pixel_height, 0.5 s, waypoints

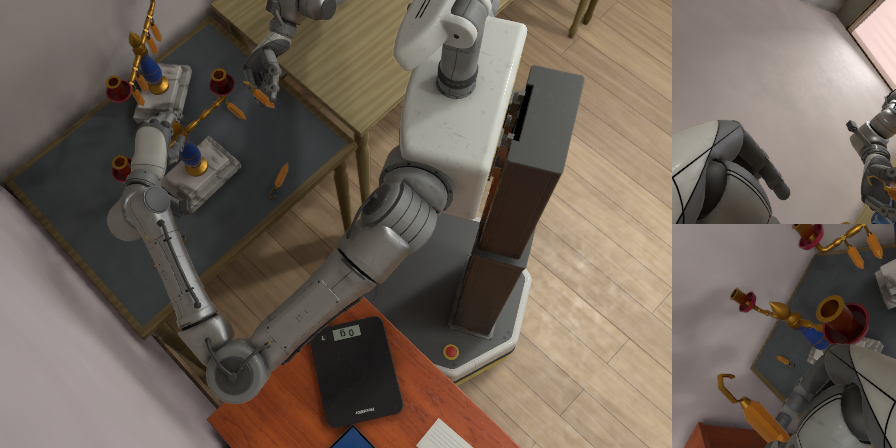R -246 1389 874, 16 24 -96, -86 51 -2, 4, tips 16 36 134, 18 65 135, 7 48 68, -11 47 60. L -400 1267 732, 17 69 70, -1 72 -70, 17, tips 15 -27 135, 16 -74 136, 7 -47 80, -11 -43 71. Base. Camera 1702, -6 92 38, 100 7 0

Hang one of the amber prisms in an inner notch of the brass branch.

R257108194515546530496t501514495i502485495m500499500r500499500 L166127441481458462501t500500500i500500500m500500500r500500500 B500500500
